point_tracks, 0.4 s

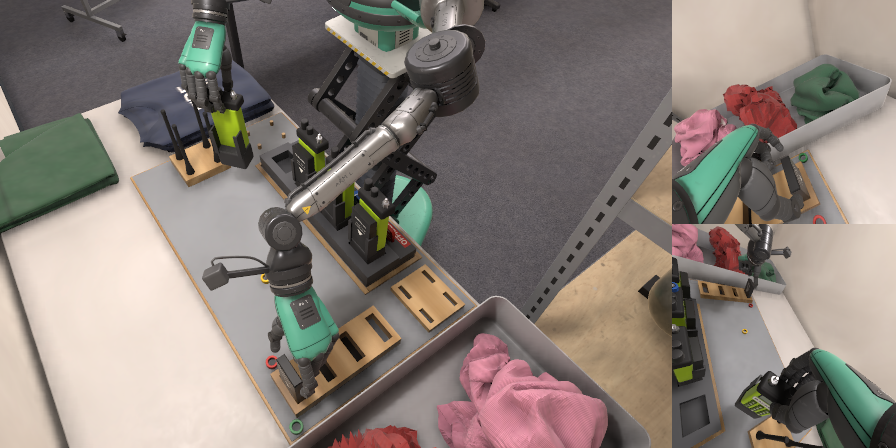R -218 -240 877, 4 59 80, -26 78 -56, 26, tips 16 26 124, 21 67 126, 4 67 125, -12 67 122, -28 63 109. L -69 216 680, -22 71 67, -58 -64 50, 45, tips 15 -5 122, 15 -88 123, 7 -43 74, -10 -40 66, -21 -39 60. Base. Camera 786, 0 -62 -79
0: (204.9, 41.7, 0.780)
1: (226.6, 91.1, 0.890)
2: (217.0, 106.2, 0.864)
3: (0.016, 0.026, 0.124)
4: (0.021, 0.067, 0.126)
5: (0.004, 0.067, 0.125)
6: (-0.012, 0.067, 0.122)
7: (-0.028, 0.063, 0.109)
10: (302.7, 321.8, 0.599)
11: (277.8, 350.1, 0.696)
12: (301.1, 385.1, 0.663)
13: (0.015, -0.005, 0.122)
14: (0.015, -0.088, 0.123)
15: (0.007, -0.043, 0.074)
16: (-0.010, -0.040, 0.066)
17: (-0.021, -0.039, 0.060)
base: (0.000, 0.000, 0.000)

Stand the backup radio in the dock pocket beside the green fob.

0: (254.1, 39.4, 0.813)
1: (274.8, 91.3, 0.913)
2: (262.8, 99.0, 0.901)
3: (0.015, 0.053, 0.115)
4: (0.020, 0.049, 0.121)
5: (0.004, 0.061, 0.122)
6: (-0.012, 0.063, 0.121)
10: (302.9, 321.8, 0.599)
11: (277.9, 350.1, 0.696)
12: (301.3, 385.1, 0.663)
